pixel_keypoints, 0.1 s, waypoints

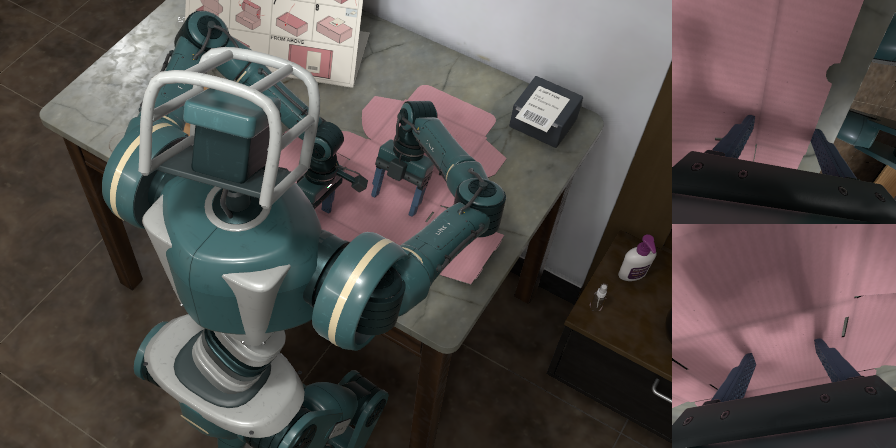R 125 -51 1935, -19 79 59, 83 45 -33, 82. L -44 -12 1904, -10 71 70, -55 55 -63, 78. Base. Camera 1569, -1 -58 -82

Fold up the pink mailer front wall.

R569396504536451504579483503 L490416515467499505490473508 B500500500
